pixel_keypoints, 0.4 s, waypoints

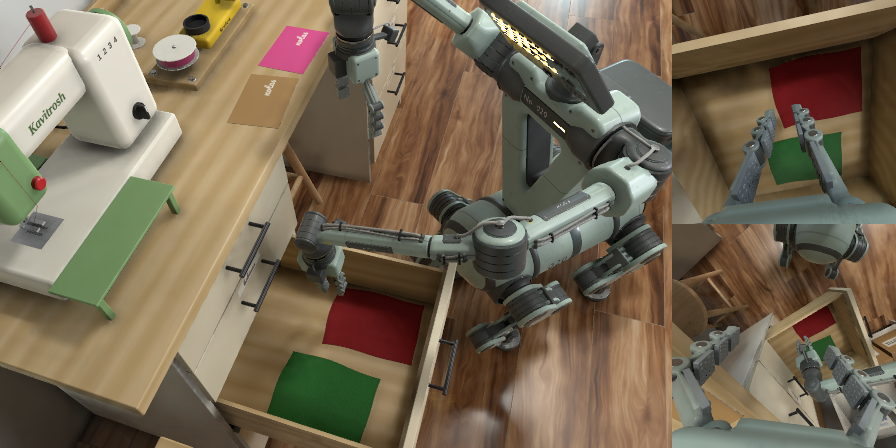R 45 -210 1058, 7 59 80, 44 70 -56, 116. L -8 140 1233, 16 51 84, 95 16 -28, 26. Camera 1577, -8 -59 -80

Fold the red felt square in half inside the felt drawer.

R519261501 L485597585503631577486626576
